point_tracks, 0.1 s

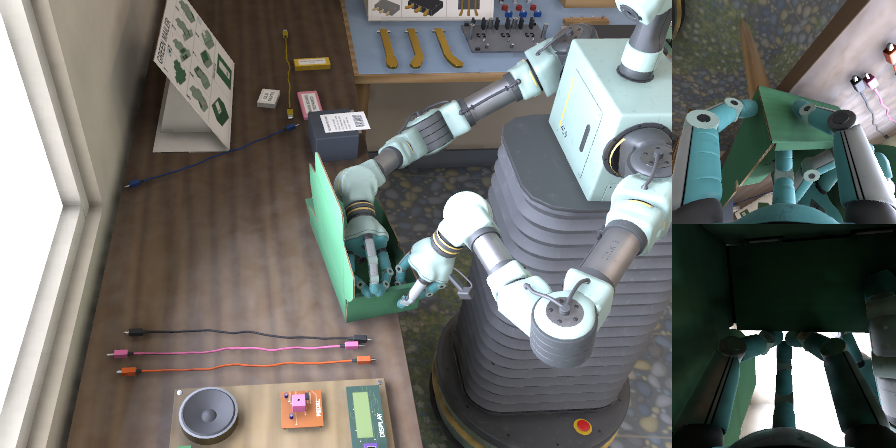R 71 123 1321, 13 86 -49, 89 -32 -33, 3, tips 0 -10 147, 7 6 146, -8 5 147. L 139 141 1383, -41 66 62, -27 56 -78, 25, tips 0 19 149, 27 -25 146, -4 -3 143. Base. Camera 1892, 3 -72 -69
0: (363.0, 233.2, 1.381)
1: (366.8, 289.6, 1.325)
2: (377.8, 286.0, 1.318)
3: (0.000, -0.010, 0.147)
4: (0.007, 0.006, 0.146)
5: (-0.008, 0.005, 0.147)
10: (434.7, 255.7, 1.308)
11: (402.3, 301.1, 1.365)
12: (406.6, 286.7, 1.400)
13: (0.000, 0.019, 0.149)
14: (0.027, -0.025, 0.146)
15: (-0.004, -0.003, 0.143)
base: (0.000, 0.000, 0.000)

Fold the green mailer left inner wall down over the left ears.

0: (362.5, 237.3, 1.388)
1: (365.9, 293.7, 1.334)
2: (377.2, 290.1, 1.326)
3: (0.000, -0.010, 0.146)
4: (0.009, 0.005, 0.147)
5: (-0.009, 0.005, 0.147)
10: (434.5, 256.0, 1.308)
11: (402.8, 298.9, 1.371)
12: (405.7, 289.3, 1.395)
13: (0.000, 0.011, 0.146)
14: (0.018, -0.021, 0.143)
15: (0.005, 0.003, 0.137)
